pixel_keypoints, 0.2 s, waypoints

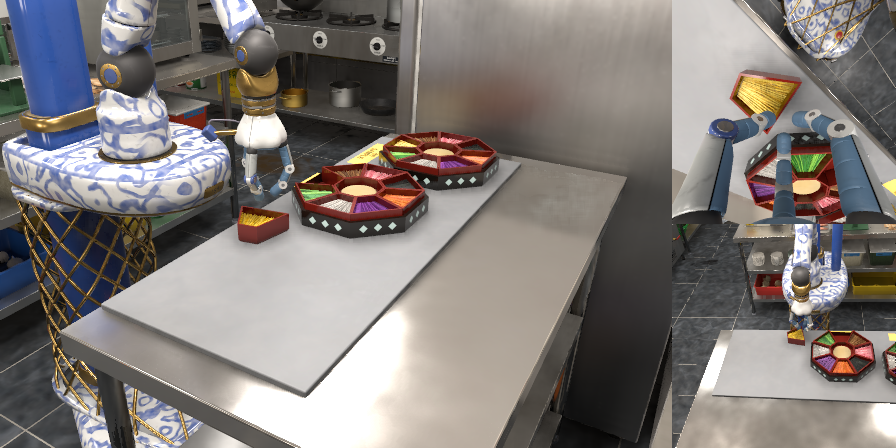R -134 -65 1155, 0 89 45, 33 -43 84, 22, tips 0 -20 147, 17 10 147, -16 9 147. Base. Camera 549, 0 -89 -45

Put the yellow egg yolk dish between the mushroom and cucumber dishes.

R424357501422456499433442503i500500500m500500500 B500500500
